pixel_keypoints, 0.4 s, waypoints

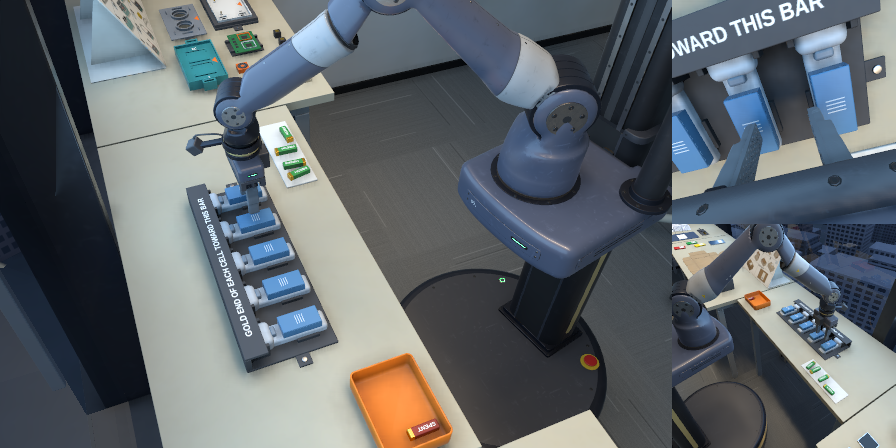R -169 -51 1245, 0 69 73, -37 -67 64, 47. Base. Camera 933, 0 -69 -73

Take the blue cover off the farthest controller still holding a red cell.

R413418494424504494413470494 B500500500
